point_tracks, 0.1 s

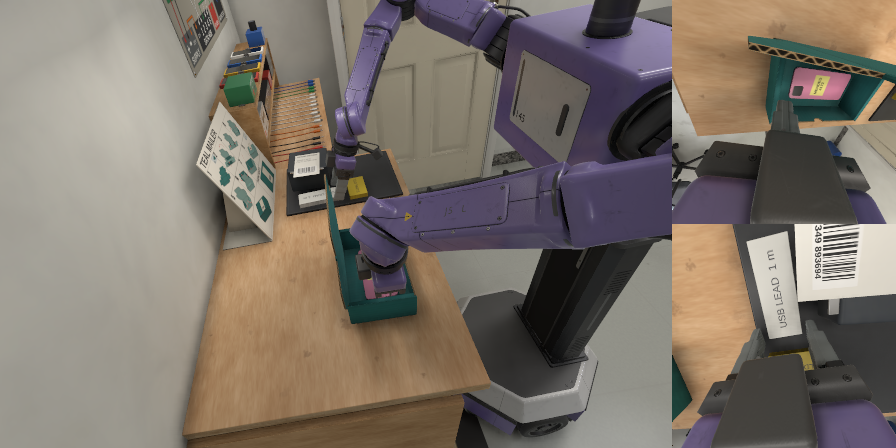R 5 -103 1017, -16 75 64, -13 -66 74, 60. L 91 114 651, 12 52 85, -12 -84 53, 0. Base. Camera 642, -15 -73 -67
0: (343.8, 151.0, 0.940)
1: (338.6, 195.9, 0.987)
2: (334.9, 179.7, 1.047)
10: (383.8, 255.8, 0.549)
11: (383.1, 279.1, 0.656)
12: (385.2, 289.2, 0.645)
base: (0.000, 0.000, 0.000)

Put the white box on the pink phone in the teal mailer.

0: (343.3, 154.2, 0.946)
1: (338.1, 198.6, 0.993)
2: (334.4, 182.4, 1.053)
10: (383.6, 255.8, 0.549)
11: (383.0, 279.0, 0.656)
12: (385.1, 289.2, 0.645)
